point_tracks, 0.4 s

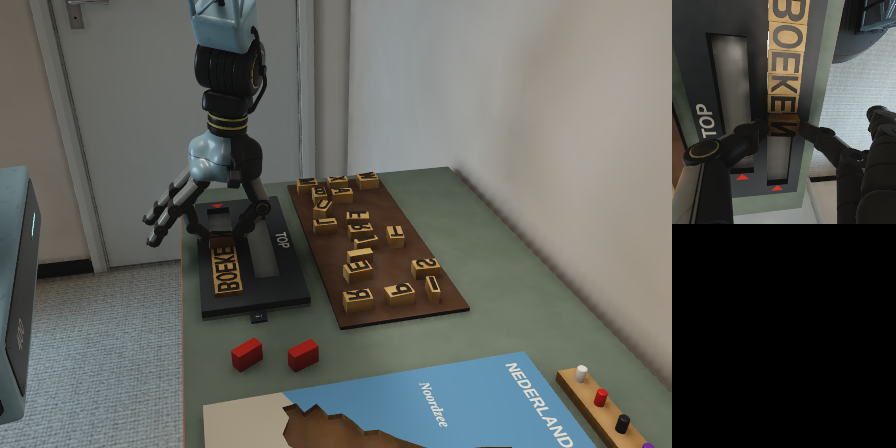R -191 9 968, -14 86 48, -96 0 -28, 36, tips 0 -31 176, 30 107 170, 0 28 178, -30 114 166. Camera 536, 1 -87 -50
0: (224.3, 162.6, 0.910)
1: (237.5, 228.3, 0.976)
2: (203.3, 228.3, 0.960)
3: (0.000, -0.031, 0.176)
4: (0.030, 0.107, 0.170)
5: (0.000, 0.028, 0.178)
6: (-0.030, 0.114, 0.166)

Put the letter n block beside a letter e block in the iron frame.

0: (226.6, 165.8, 0.914)
1: (235.3, 231.0, 0.978)
2: (210.2, 231.0, 0.966)
3: (0.000, -0.028, 0.175)
4: (0.030, 0.106, 0.171)
5: (0.000, 0.024, 0.177)
